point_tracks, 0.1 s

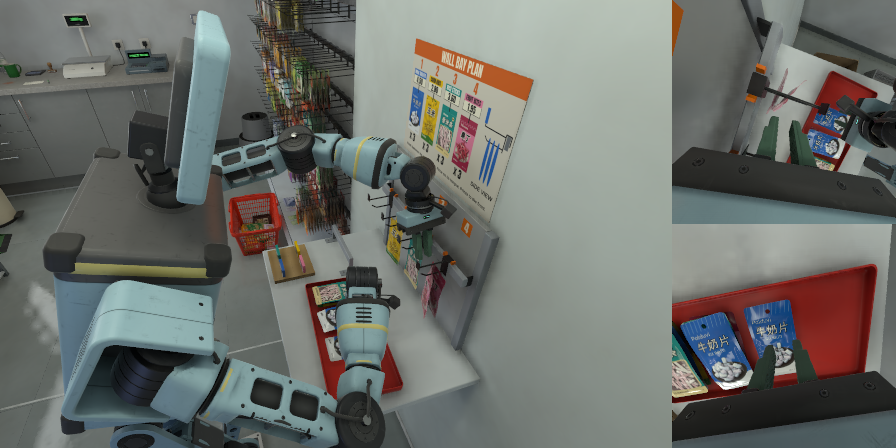R 60 300 954, 0 80 59, 27 57 -78, 25. L 222 74 910, 15 92 37, -91 27 -31, 17. Base. Camera 1674, 0 -80 -59
0: (359.3, 305.5, 0.883)
1: (354.9, 328.8, 0.972)
2: (360.2, 342.5, 0.937)
10: (419.4, 208.0, 0.865)
11: (416.2, 254.0, 0.904)
12: (428.2, 249.7, 0.916)
base: (0.000, 0.000, 0.000)

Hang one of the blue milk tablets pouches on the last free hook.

0: (359.3, 306.5, 0.884)
1: (354.9, 329.7, 0.972)
2: (360.1, 343.4, 0.938)
10: (419.4, 207.9, 0.865)
11: (416.2, 254.0, 0.904)
12: (428.2, 249.7, 0.916)
